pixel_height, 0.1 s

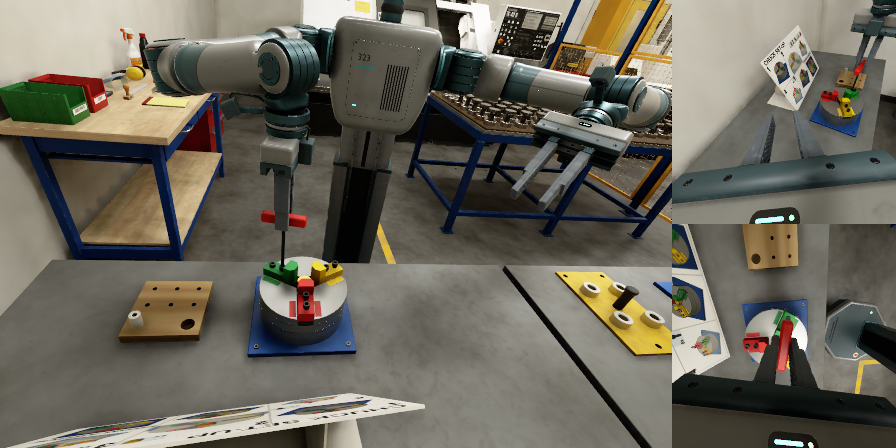R -57 337 498, 0 100 0, 10 0 99, 17. L 343 215 457, -63 54 -55, -66 0 75, 32. Base. Camera 567, 7 56 83, 99 -12 0

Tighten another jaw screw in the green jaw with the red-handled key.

R283216237500457500483 L530194352 B500500500
